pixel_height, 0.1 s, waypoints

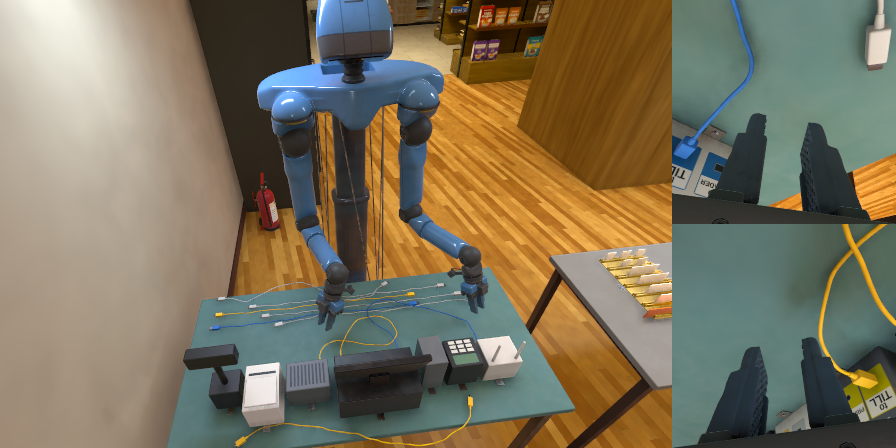R -93 1110 745, -25 93 -28, 73 -1 -68, 28. L 487 1115 803, 22 93 -31, 81 0 58, 28. Base. Camera 1195, -3 64 77, 100 5 0

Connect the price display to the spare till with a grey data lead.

R317322083500510501500 L476304078501494500500 B501500500
